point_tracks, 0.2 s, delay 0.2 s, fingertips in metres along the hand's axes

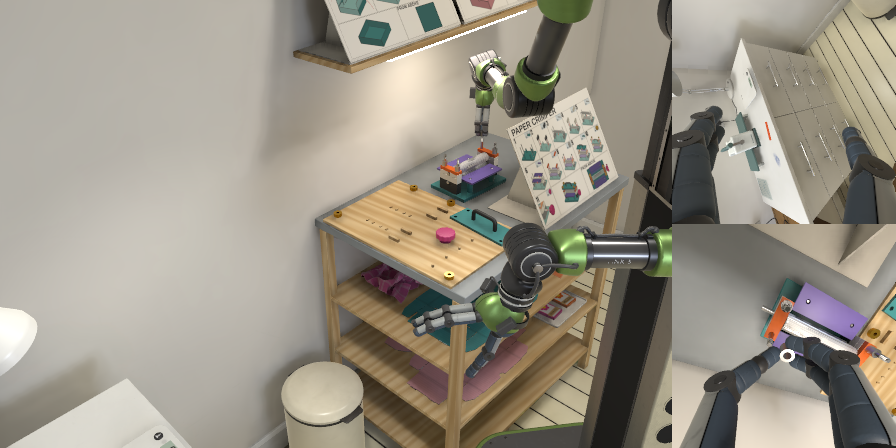R 457 -293 2015, 4 87 49, -33 47 -82, 6, tips 0 -12 145, 12 10 146, -12 12 146. L 197 221 1143, -73 59 35, 69 61 39, 126, tips 0 75 145, 12 -74 147, -12 -74 147. Base. Camera 996, -6 -85 -52
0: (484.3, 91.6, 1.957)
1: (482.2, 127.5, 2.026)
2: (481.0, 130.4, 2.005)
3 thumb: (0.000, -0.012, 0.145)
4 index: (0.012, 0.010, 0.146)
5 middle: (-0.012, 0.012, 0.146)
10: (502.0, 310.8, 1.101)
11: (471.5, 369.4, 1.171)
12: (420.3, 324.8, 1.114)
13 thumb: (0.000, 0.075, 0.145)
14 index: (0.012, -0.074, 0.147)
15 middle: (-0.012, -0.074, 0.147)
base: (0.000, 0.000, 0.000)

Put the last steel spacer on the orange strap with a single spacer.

0: (485.7, 91.3, 1.975)
1: (483.4, 127.1, 2.043)
2: (482.2, 129.3, 2.027)
3 thumb: (0.000, -0.008, 0.143)
4 index: (0.012, 0.008, 0.145)
5 middle: (-0.012, 0.008, 0.145)
10: (501.9, 310.9, 1.101)
11: (471.5, 369.5, 1.171)
12: (420.2, 325.0, 1.114)
